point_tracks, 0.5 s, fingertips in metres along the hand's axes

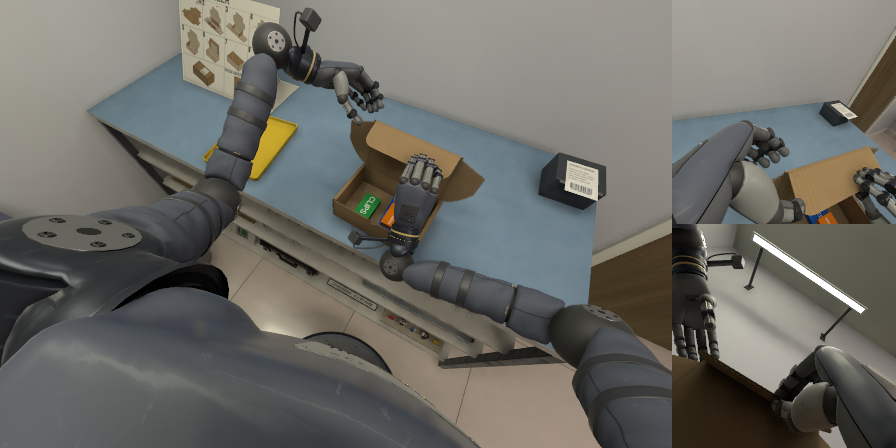R 169 -131 552, 34 -85 41, -13 -47 -87, 0, tips 14 40 124, 18 53 125, 4 53 125, -12 52 122, -27 51 108. L 70 -247 569, 57 77 30, -66 64 -39, 53, tips 15 -13 124, 21 -81 125, 4 -81 125, -13 -81 122, -27 -82 111. Base. Head 26 60. Camera 1410, 0 -50 -87
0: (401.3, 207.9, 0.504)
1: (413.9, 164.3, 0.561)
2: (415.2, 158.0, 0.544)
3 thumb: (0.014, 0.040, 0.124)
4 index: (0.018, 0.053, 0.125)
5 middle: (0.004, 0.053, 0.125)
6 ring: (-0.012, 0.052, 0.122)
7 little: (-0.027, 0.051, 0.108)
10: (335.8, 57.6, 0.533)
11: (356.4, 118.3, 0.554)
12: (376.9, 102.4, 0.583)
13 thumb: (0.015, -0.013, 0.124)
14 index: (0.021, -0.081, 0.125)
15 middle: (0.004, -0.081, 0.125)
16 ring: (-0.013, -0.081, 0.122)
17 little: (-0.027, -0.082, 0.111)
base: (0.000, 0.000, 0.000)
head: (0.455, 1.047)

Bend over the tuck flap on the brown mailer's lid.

0: (402.2, 208.2, 0.506)
1: (414.6, 165.5, 0.565)
2: (416.0, 159.0, 0.548)
3 thumb: (0.017, 0.069, 0.109)
4 index: (0.019, 0.034, 0.116)
5 middle: (0.005, 0.045, 0.121)
6 ring: (-0.011, 0.046, 0.120)
7 little: (-0.026, 0.050, 0.109)
10: (360.5, 72.7, 0.513)
11: (377.5, 135.0, 0.559)
12: (391.3, 120.5, 0.585)
13 thumb: (0.015, -0.019, 0.124)
14 index: (0.021, -0.076, 0.125)
15 middle: (0.004, -0.077, 0.125)
16 ring: (-0.013, -0.079, 0.122)
17 little: (-0.028, -0.079, 0.109)
